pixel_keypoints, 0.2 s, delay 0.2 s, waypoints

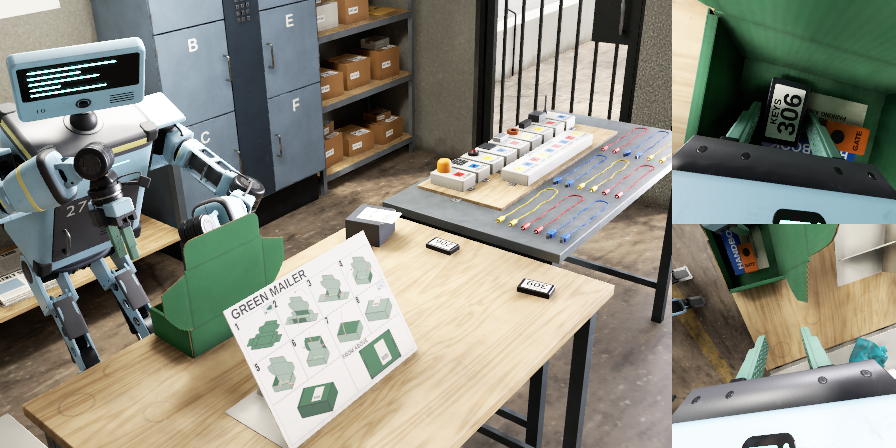R -448 61 1605, 24 92 31, 69 6 -72, 46. L -269 209 1873, 35 93 13, -68 35 -64, 62. Base. Camera 1021, -5 -90 -44

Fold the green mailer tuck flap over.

R307417520323498507335492508 L371514482377590482401573480 B500500500
